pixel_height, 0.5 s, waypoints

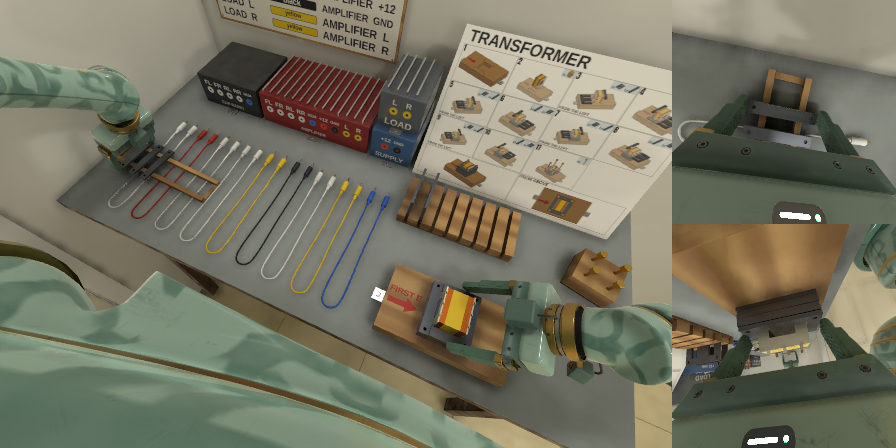R 205 503 125, -65 70 30, -42 0 -91, 95. L -480 549 525, -37 91 20, 47 0 88, 95. Base. Head 25 60. Camera 576, 0 86 51, 100 0 0

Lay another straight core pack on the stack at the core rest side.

R463315072500500500515 L133149027500500500490 B500500500 E501500
